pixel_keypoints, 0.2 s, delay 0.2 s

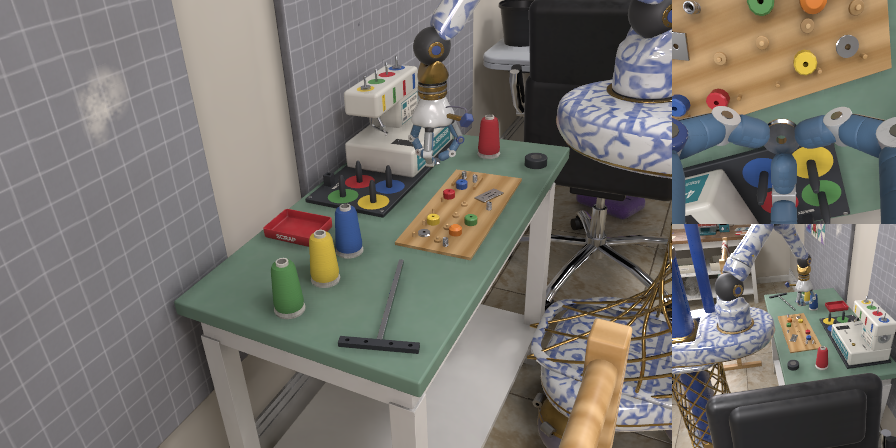R 213 -136 1378, 9 87 49, -98 17 -13, 19, tips 0 -19 132, 15 8 132, -14 8 132. Base. Camera 1470, -10 -86 -50

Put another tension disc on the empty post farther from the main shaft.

R577275541583351539573354539t500502499i497499498m503499498 B500500500
